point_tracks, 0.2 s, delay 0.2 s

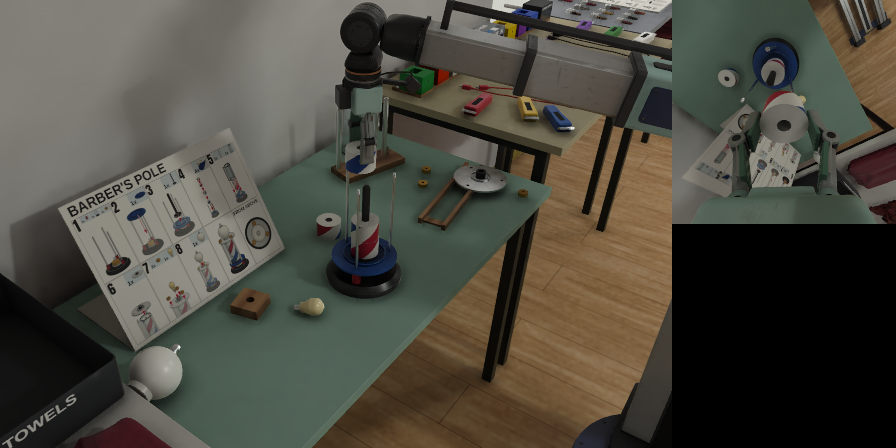R 47 -140 1217, 0 83 56, 27 54 -80, 57. Base. Camera 893, 0 -83 -56
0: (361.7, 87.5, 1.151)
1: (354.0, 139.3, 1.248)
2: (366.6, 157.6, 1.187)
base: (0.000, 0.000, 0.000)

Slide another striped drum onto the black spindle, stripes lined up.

0: (368.7, 105.6, 1.202)
1: (363.0, 154.9, 1.296)
2: (370.8, 171.2, 1.241)
